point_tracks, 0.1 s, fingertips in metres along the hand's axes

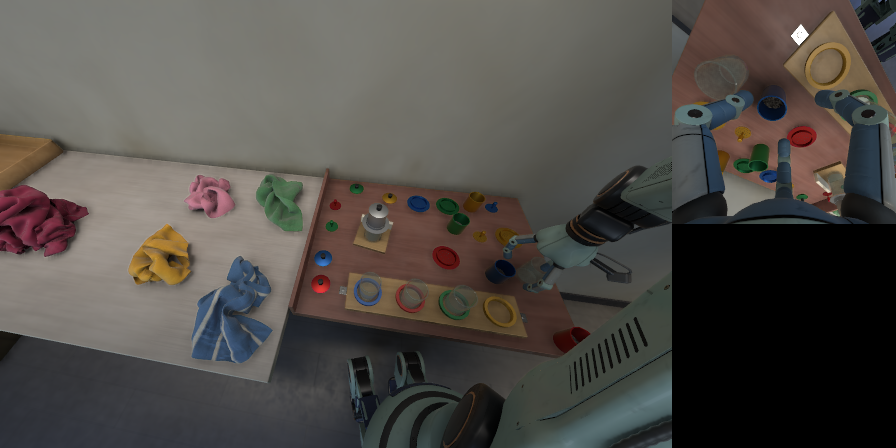R 468 109 546, -1 60 80, -100 7 -7, 78, tips 0 -47 146, 41 24 146, -40 23 146. Base. Camera 1426, 0 -60 -80
0: (568.5, 241.4, 0.450)
1: (545.7, 266.2, 0.550)
2: (508.0, 269.5, 0.543)
3 thumb: (0.000, -0.047, 0.146)
4 index: (0.041, 0.024, 0.146)
5 middle: (-0.040, 0.023, 0.146)
base: (0.000, 0.000, 0.000)

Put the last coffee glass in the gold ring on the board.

0: (584.4, 236.0, 0.463)
1: (560.0, 261.0, 0.562)
2: (522.7, 264.3, 0.556)
5 middle: (-0.041, 0.024, 0.146)
